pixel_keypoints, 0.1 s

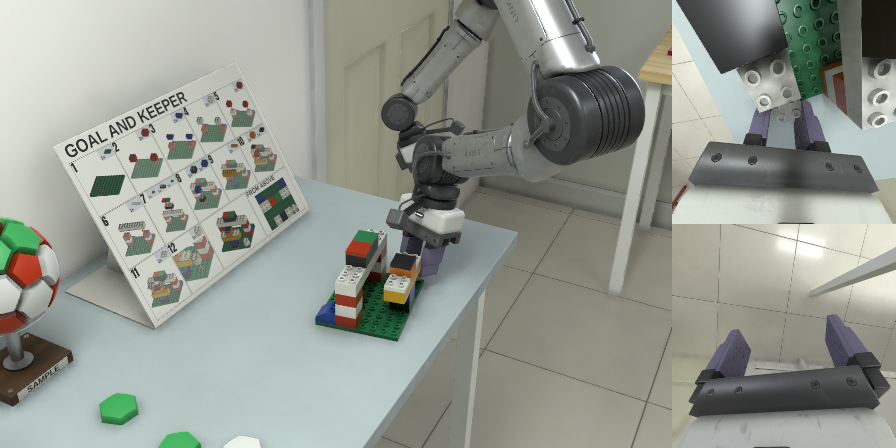R 212 -86 1756, 44 88 18, -20 29 -93, 94. L 132 62 1295, -18 92 35, -65 -38 66, 31. Base. Camera 1492, -1 -87 -50

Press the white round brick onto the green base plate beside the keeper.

L598456500577557492586564508 B500500500
